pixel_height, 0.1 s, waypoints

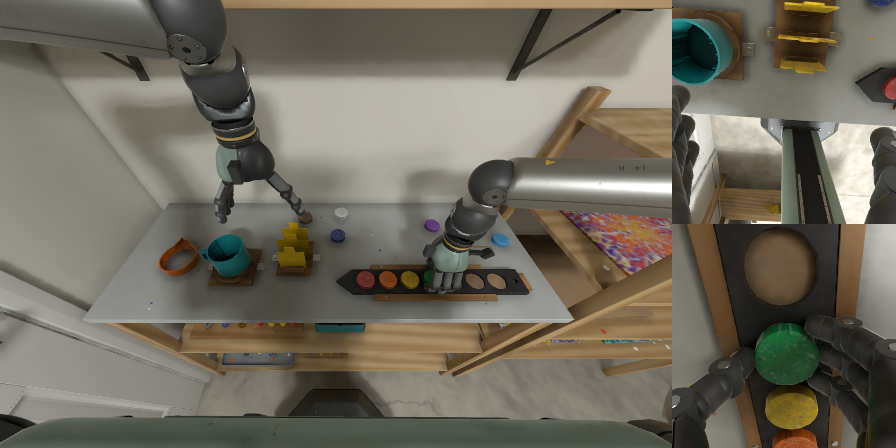R 261 538 302, 0 100 -1, 0 -1 -100, 43, tips 0 -29 145, 23 24 146, 0 32 147, -23 24 146. L -150 312 329, 0 100 0, 100 0 0, 126, tips 0 76 145, 23 -74 147, 0 -74 147, -23 -74 147. Base. Camera 568, 0 74 68, 100 0 0

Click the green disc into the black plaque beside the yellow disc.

R433274036500501500503t500498500i500501500m500501500r500502500 L261208255500500500500 B500501500
